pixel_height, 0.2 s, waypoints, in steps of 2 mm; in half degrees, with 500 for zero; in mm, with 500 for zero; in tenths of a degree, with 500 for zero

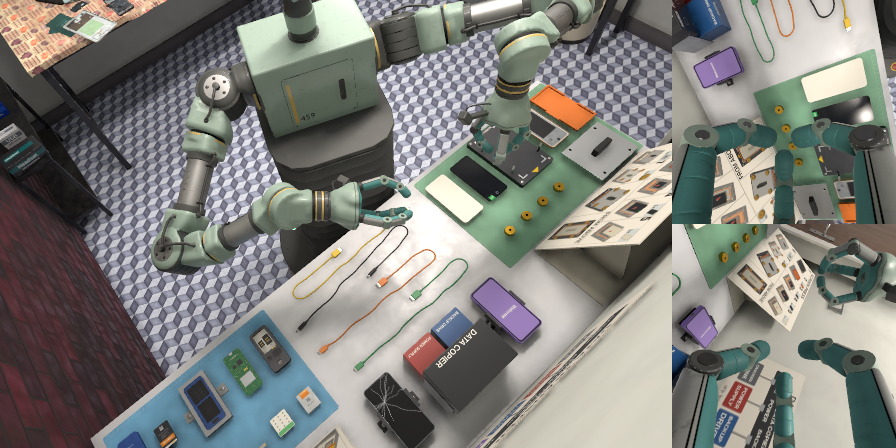R 37 805 472, 98 19 4, 20 -97 -14, 33, tips 0 -24 146, 21 12 146, -21 12 146. L 238 808 584, -5 97 -25, -75 13 65, 17, tips 0 16 133, 14 -8 133, -14 -8 133. Base. Camera 1873, -11 87 48, 99 12 0

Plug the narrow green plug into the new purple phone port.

R400208504499499540499t500500500i500500500m500500500 L495154533500500500501t500500500i500500500m500500500 B500500500
